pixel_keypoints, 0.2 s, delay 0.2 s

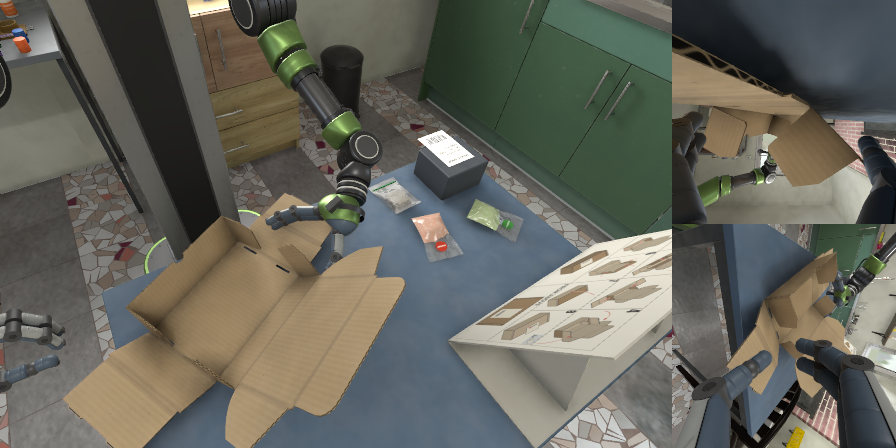R -387 169 514, 75 11 66, 41 -85 -33, 26, tips 0 -22 146, 12 21 146, -12 21 146. L -78 57 724, -74 67 -2, 58 62 -52, 126, tips 0 87 136, 12 -88 137, -12 -88 137. Base. Camera 640, 3 -64 -77

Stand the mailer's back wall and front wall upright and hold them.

R163571616253628588268608575t500500500i500500500m500499500 L504480500479584502438507500t500501500i500502501m500501502 B500500500
